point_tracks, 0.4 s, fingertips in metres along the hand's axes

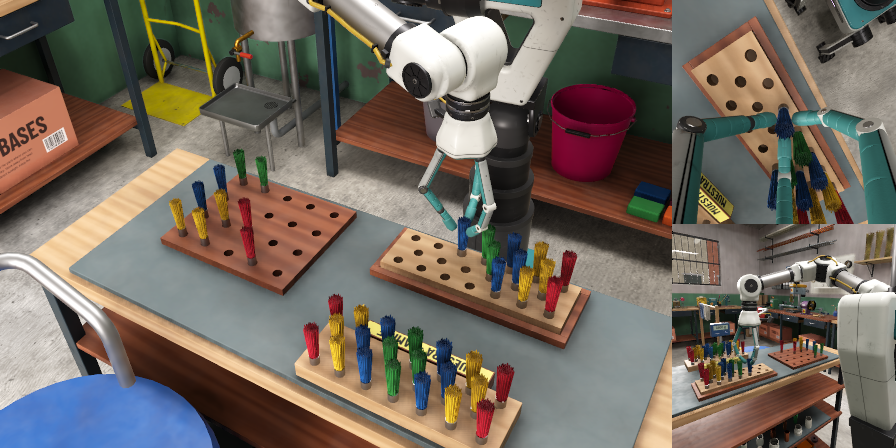R 199 0 1103, 9 77 63, 100 -4 -9, 20, tips 0 -16 198, 14 8 198, -15 9 198. Base. Camera 1659, -6 -77 -63
0: (464.7, 159.6, 1.028)
1: (449.4, 223.8, 1.105)
2: (475.6, 222.8, 1.102)
3 thumb: (0.000, -0.016, 0.198)
4 index: (0.014, 0.008, 0.198)
5 middle: (-0.015, 0.009, 0.198)
base: (0.000, 0.000, 0.000)

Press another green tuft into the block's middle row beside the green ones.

0: (449.8, 132.2, 1.015)
1: (432.9, 199.2, 1.092)
2: (463.3, 198.1, 1.088)
3 thumb: (0.000, -0.020, 0.199)
4 index: (0.017, 0.010, 0.199)
5 middle: (-0.017, 0.010, 0.199)
